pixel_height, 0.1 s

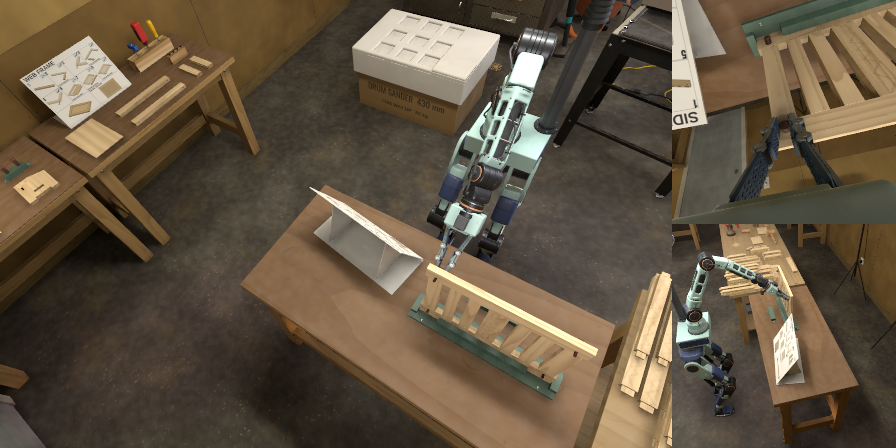R 200 1045 525, -41 70 -58, 82 0 -57, 17. Base. Camera 1353, -9 83 55, 99 11 0

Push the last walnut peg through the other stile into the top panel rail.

R442265308500500500515 B500500500
